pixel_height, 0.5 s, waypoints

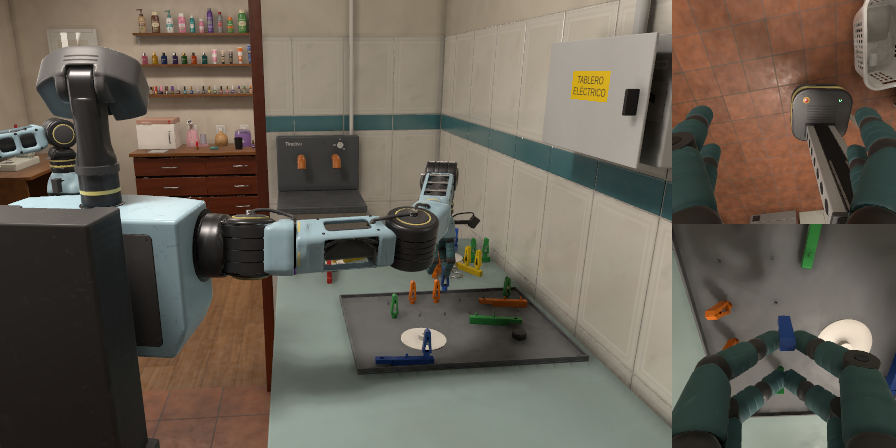R 235 450 1158, 1 100 0, 5 0 -100, 5, tips 19 -8 130, 19 13 131, -19 5 127, -19 -5 127. L -628 357 1210, 0 100 0, 100 0 -10, 112, tips 19 66 131, 19 -66 131, -19 -66 131, -19 66 131. Base. Camera 582, 0 28 96, 100 1 0

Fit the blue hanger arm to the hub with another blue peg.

R412292153500504501495t499522488i500462475m500474482r500526482 L073225226500500500500 B500500500
